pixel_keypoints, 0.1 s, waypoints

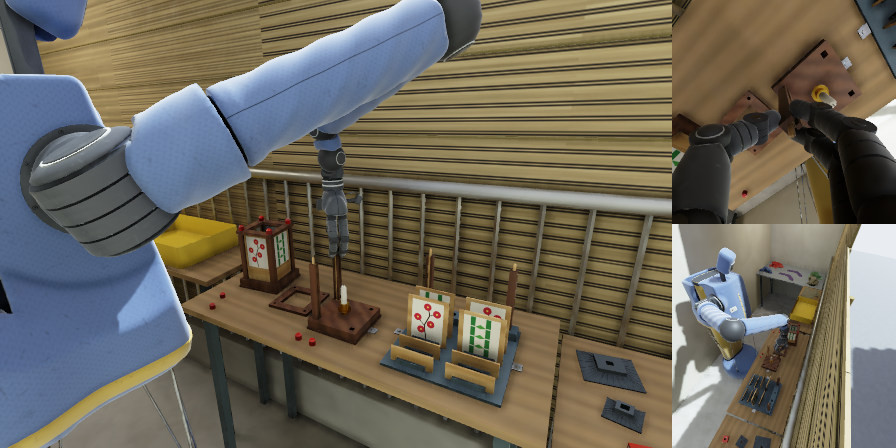R -1 73 1097, 4 96 27, 22 25 -94, 7, tips 0 -15 175, 15 15 178, -15 14 177. Base. Camera 595, -4 -95 -31

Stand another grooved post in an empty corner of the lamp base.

R497479501498537498500540505t500525487i500479491m500480491 B500501500
